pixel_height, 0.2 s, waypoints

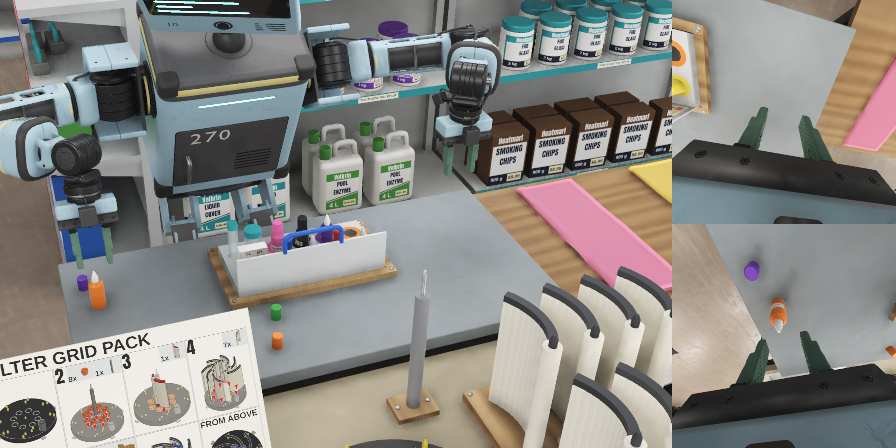R -448 1028 1418, 10 95 -28, 94 0 35, 45. L 287 973 1704, 0 100 0, 94 0 35, 45. Base. Camera 1142, 1 55 83, 100 -2 0

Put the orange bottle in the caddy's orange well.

R092263106500500500500 L458167169 B500500500
